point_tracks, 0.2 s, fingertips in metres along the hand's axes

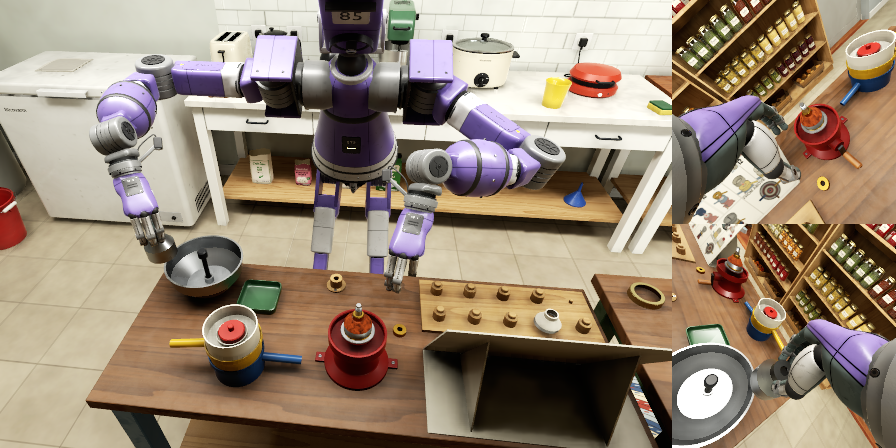R -402 20 938, 0 79 62, 49 54 -68, 31, tips 15 23 124, 21 69 125, 4 69 125, -13 64 122. L 128 100 860, 0 79 61, 35 -57 74, 64, tips 15 -8 125, 24 -87 125, 7 -87 125, -10 -40 66. Base. Camera 827, 0 -79 -62
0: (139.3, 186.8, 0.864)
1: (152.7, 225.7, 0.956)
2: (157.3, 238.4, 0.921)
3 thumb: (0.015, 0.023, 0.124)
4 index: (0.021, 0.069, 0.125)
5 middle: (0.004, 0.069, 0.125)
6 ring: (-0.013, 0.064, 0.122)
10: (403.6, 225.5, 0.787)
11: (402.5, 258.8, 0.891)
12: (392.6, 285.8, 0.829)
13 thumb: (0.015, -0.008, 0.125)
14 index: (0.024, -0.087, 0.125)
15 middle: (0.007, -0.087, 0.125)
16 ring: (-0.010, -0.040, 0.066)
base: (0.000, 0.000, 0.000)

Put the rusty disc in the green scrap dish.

0: (139.4, 186.7, 0.864)
1: (153.4, 227.4, 0.951)
2: (156.6, 236.4, 0.926)
3 thumb: (0.016, 0.038, 0.120)
4 index: (0.021, 0.060, 0.123)
5 middle: (0.005, 0.063, 0.123)
6 ring: (-0.013, 0.065, 0.122)
10: (384.0, 235.0, 0.764)
11: (388.2, 268.9, 0.866)
12: (370.3, 295.5, 0.808)
